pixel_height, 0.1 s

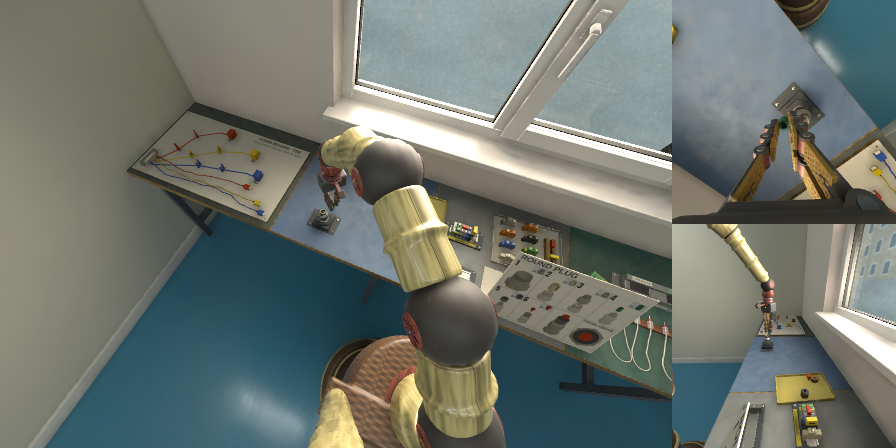R -10 901 564, 1 100 0, -91 1 -42, 15. Camera 1050, 0 89 46, 100 0 0

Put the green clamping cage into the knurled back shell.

R323204142500490501495
